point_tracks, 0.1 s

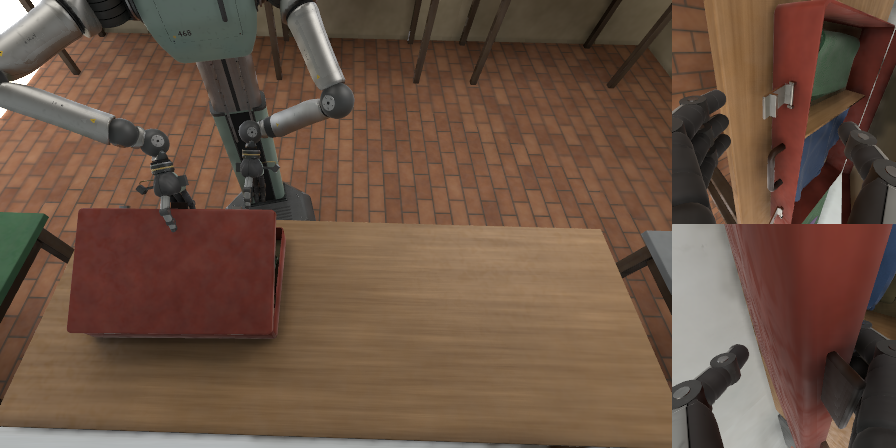R -459 -4 994, 20 95 22, 2 -23 97, 66, tips 0 -42 145, 23 44 147, 0 41 146, -23 41 146. L -294 -82 1191, -3 97 24, -2 24 -97, 102, tips 0 61 145, 23 -59 147, 0 -59 147, -23 -60 147. Base. Camera 1100, 1 -51 -86
0: (166.2, 181.6, 0.967)
1: (172.0, 225.1, 0.952)
2: (185.6, 218.4, 1.035)
3: (0.000, -0.042, 0.145)
4: (0.023, 0.044, 0.147)
5: (0.000, 0.041, 0.146)
6: (-0.023, 0.041, 0.146)
10: (250.6, 165.3, 1.162)
11: (246.9, 202.9, 1.132)
12: (255.9, 196.9, 1.250)
13: (0.000, 0.061, 0.145)
14: (0.023, -0.059, 0.147)
15: (0.000, -0.059, 0.147)
16: (-0.023, -0.060, 0.147)
base: (0.000, 0.000, 0.000)

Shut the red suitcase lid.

0: (173.0, 183.1, 0.999)
1: (176.6, 225.1, 0.978)
2: (190.3, 219.5, 1.065)
3: (0.000, -0.044, 0.145)
4: (0.023, 0.045, 0.147)
5: (0.000, 0.044, 0.146)
6: (-0.023, 0.044, 0.146)
10: (250.8, 165.4, 1.163)
11: (247.0, 202.9, 1.132)
12: (256.0, 196.9, 1.251)
14: (0.023, -0.059, 0.146)
15: (0.000, -0.059, 0.146)
16: (-0.023, -0.059, 0.147)
